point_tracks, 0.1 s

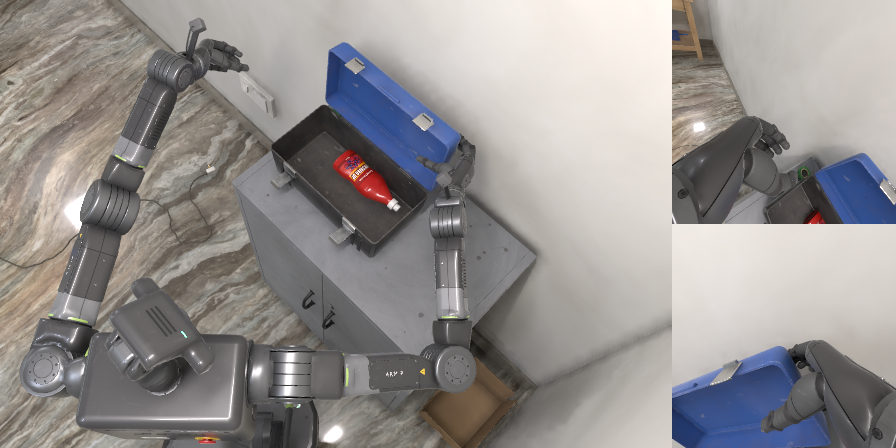R 250 -177 1385, -41 -60 69, 88 -46 12, 92, tips 15 -7 125, 21 102 125, 4 100 125, -13 101 122, -27 98 106. L -224 -379 1353, 76 7 65, 44 69 -58, 34, tips 15 -23 125, 21 -71 125, 4 -72 125, -12 -72 121, -27 -74 109. Camera 1465, 1 -41 -91
0: (468.3, 176.1, 1.303)
1: (419.5, 159.4, 1.379)
2: (459.8, 138.2, 1.392)
3: (0.015, -0.007, 0.125)
4: (0.021, 0.102, 0.125)
5: (0.004, 0.100, 0.125)
6: (-0.013, 0.101, 0.122)
7: (-0.027, 0.098, 0.106)
10: (191.3, 46.9, 1.275)
11: (242.7, 66.5, 1.337)
12: (234.9, 54.4, 1.368)
13: (0.015, -0.023, 0.125)
14: (0.021, -0.071, 0.125)
15: (0.004, -0.072, 0.125)
16: (-0.012, -0.072, 0.121)
17: (-0.027, -0.074, 0.109)

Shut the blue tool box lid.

0: (455.2, 188.2, 1.288)
1: (408.1, 173.8, 1.373)
2: (447.1, 147.2, 1.372)
3: (0.015, -0.006, 0.125)
4: (0.021, 0.100, 0.126)
6: (-0.012, 0.100, 0.122)
7: (-0.028, 0.100, 0.105)
10: (190.6, 47.0, 1.275)
11: (242.0, 66.6, 1.337)
12: (234.2, 54.5, 1.368)
14: (0.021, -0.072, 0.125)
16: (-0.013, -0.072, 0.122)
